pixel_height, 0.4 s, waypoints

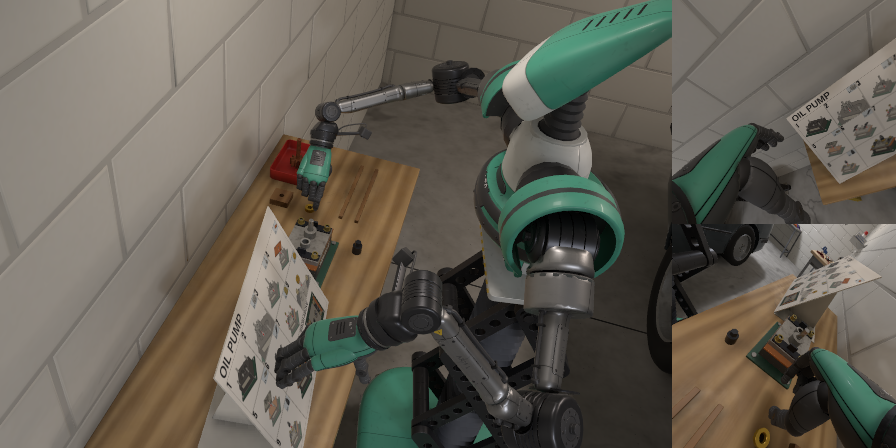R 67 1053 1254, 0 100 0, -19 0 -98, 21, tips 15 21 124, 15 72 125, 6 43 73, -10 40 66, -22 40 58. L 68 790 554, 0 100 0, 100 0 -9, 96, tips 15 12 123, 21 -106 124, 4 -106 125, -13 -107 122, -28 -104 102. Base. Camera 1132, 7 67 74, 99 -11 0

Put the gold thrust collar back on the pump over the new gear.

R311198036500539500501t500500500i500501500m500501501r500500500l501499501 L324371342 B500500500
